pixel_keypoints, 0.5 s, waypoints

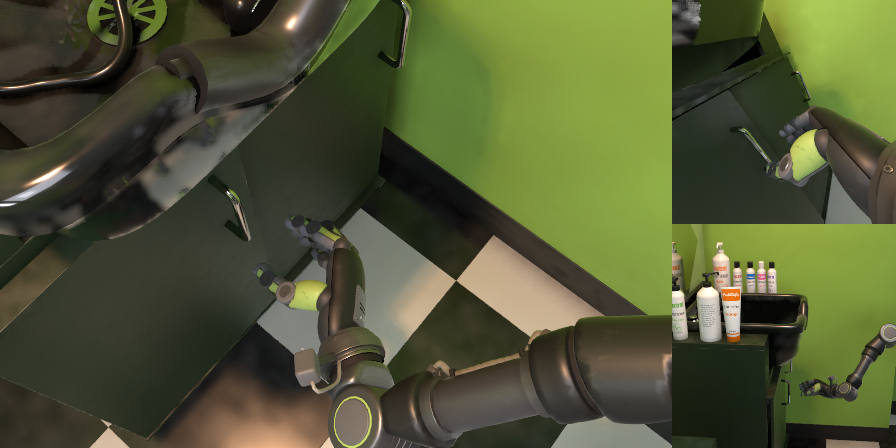R -56 27 739, -79 -33 51, 54 -78 33, 44, tips 16 20 113, 25 80 114, 6 81 114, -11 81 111, -27 78 98. Camera 1259, 0 -39 -92

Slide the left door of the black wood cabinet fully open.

R501560529400529529428474523t500506500i500497500m500492500r500492500l499492501
